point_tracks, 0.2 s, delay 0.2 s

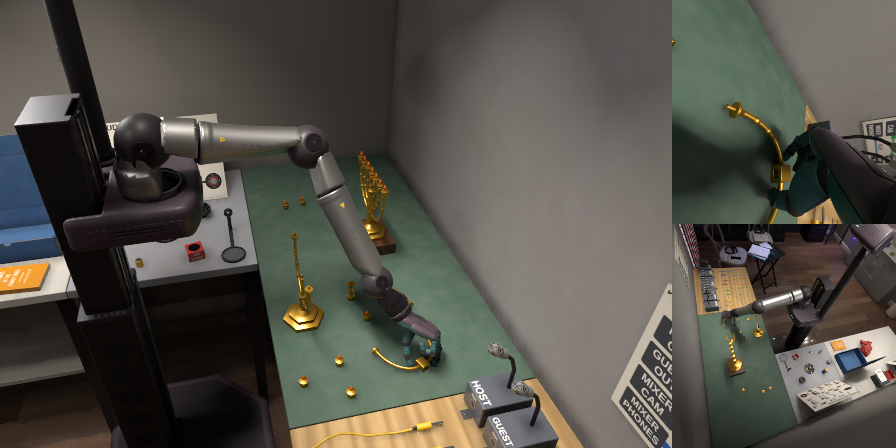R 210 335 1272, 1 99 17, 100 -1 1, 27, tips 15 18 125, 15 76 125, 7 44 74, -10 40 66, -21 39 59. Base. Camera 1024, 0 -82 -58
0: (422.3, 313.4, 1.252)
1: (411.8, 360.7, 1.272)
2: (430.9, 360.5, 1.272)
3: (0.015, 0.018, 0.125)
4: (0.015, 0.076, 0.125)
5: (0.007, 0.044, 0.074)
6: (-0.010, 0.040, 0.066)
7: (-0.021, 0.039, 0.059)
base: (0.000, 0.000, 0.000)

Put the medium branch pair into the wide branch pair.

0: (422.2, 313.7, 1.252)
1: (414.0, 360.9, 1.272)
2: (428.5, 360.8, 1.272)
3: (0.014, 0.026, 0.125)
4: (0.015, 0.065, 0.126)
7: (-0.021, 0.039, 0.060)
